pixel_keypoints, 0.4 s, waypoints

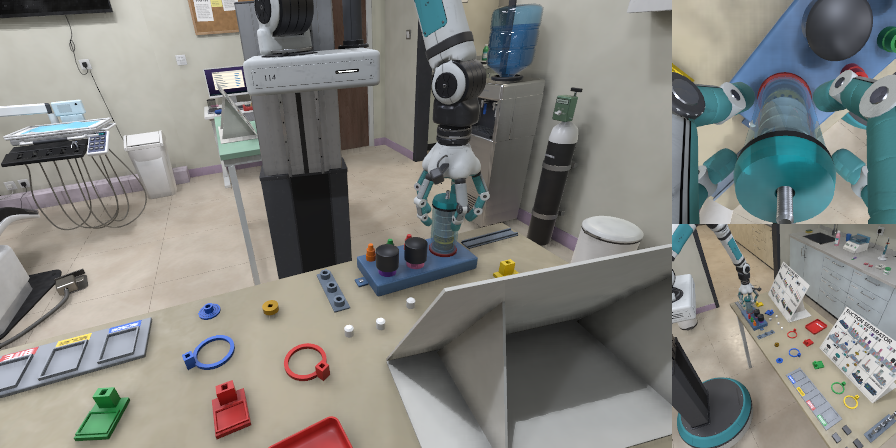R 226 -22 713, 7 87 48, -11 -47 87, 74, tips 0 -45 147, 43 -14 147, 26 36 147, -26 36 147, -42 -14 147. Base. Camera 1319, -7 -87 -48

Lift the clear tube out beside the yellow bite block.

R614399500616495513602471489t500510500i491503500m495493500r505493500l509503500 B500500500
